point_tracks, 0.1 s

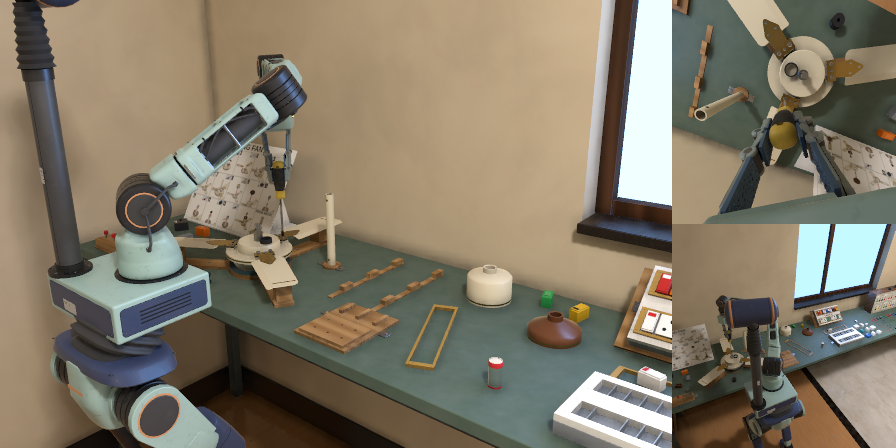R -155 -139 1804, 5 95 30, -100 2 10, 31. Base. Camera 689, -3 -95 -31
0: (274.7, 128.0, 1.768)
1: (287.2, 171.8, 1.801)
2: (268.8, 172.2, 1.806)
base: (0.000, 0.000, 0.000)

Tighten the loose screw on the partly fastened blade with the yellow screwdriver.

0: (274.7, 127.5, 1.766)
1: (285.5, 171.4, 1.800)
2: (270.4, 171.7, 1.804)
